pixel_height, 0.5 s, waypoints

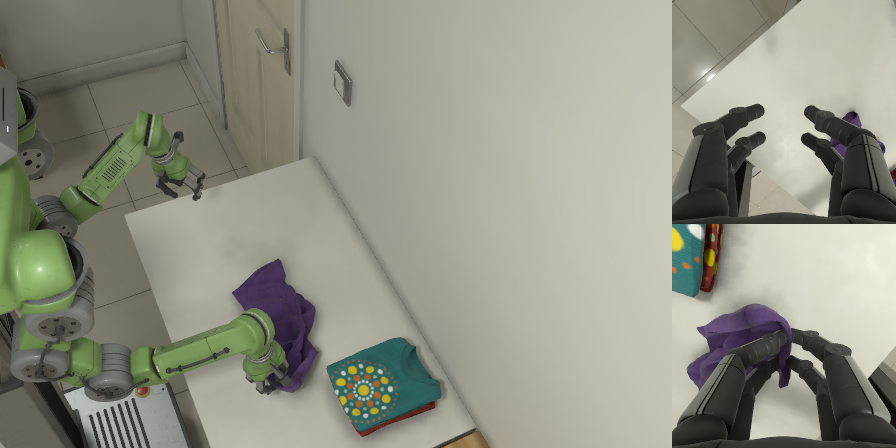R -77 1572 749, 14 99 7, -69 14 -71, 0, tips 18 0 146, 18 10 147, -18 8 148, -18 -7 148. L -319 1477 1229, 23 97 11, 94 -20 -27, 44, tips 18 30 146, 18 -30 147, -18 -30 147, -18 30 147. Base. Camera 1658, 4 79 61, 100 -5 0

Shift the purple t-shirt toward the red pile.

R271381070497500505500t500529479i500456468m500457467r500545465 L186188180501499499501t500500501i500500500m500500500r500500500 B500500500
